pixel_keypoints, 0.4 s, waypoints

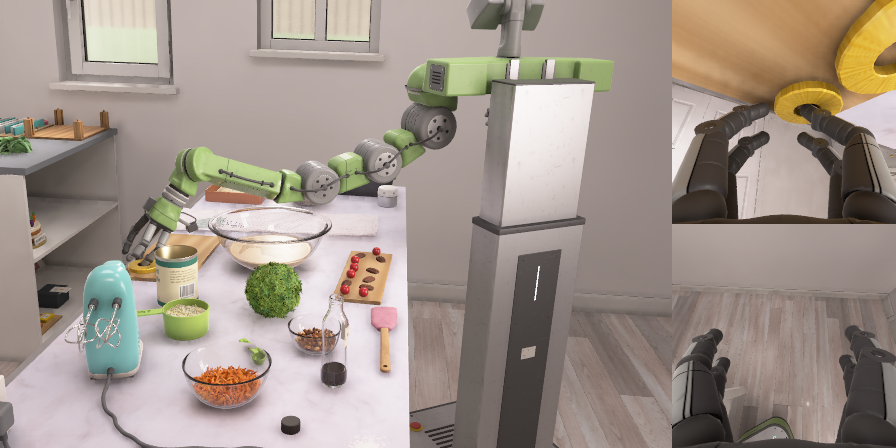R 601 -364 2428, -2 46 89, 100 3 1, 126, tips 18 -74 147, 18 74 147, -18 74 147, -18 -74 147. L -463 73 1619, -55 84 -2, 46 28 -84, 32, tips 18 24 147, 18 -24 146, -18 -24 147, -18 24 147. Base. Camera 1519, 3 -95 -30

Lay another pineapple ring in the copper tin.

R679310500 L329483500303552502299542499t500495500i500505501m500505500r500494500 B500500500
